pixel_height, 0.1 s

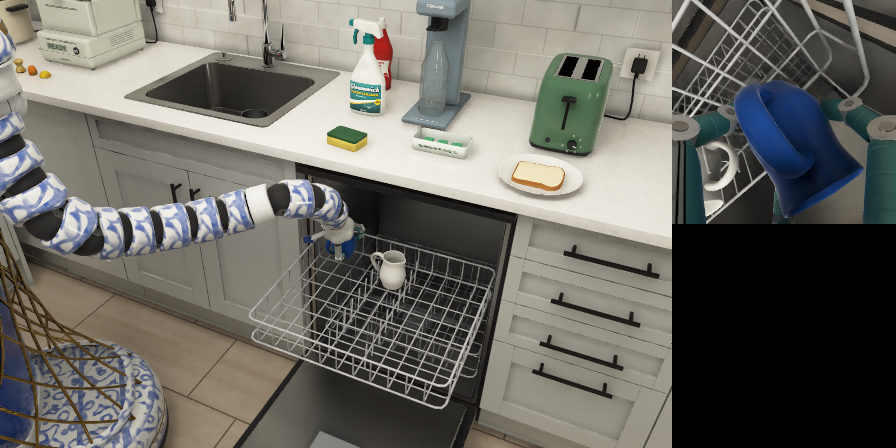R 20 1005 1392, 16 84 51, 14 -53 83, 67, tips 0 -41 146, 38 23 146, -34 19 146. Camera 1106, 0 56 83, 100 0 0

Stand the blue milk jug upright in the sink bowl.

R343241113499500500485t500521494i473484491m525487491
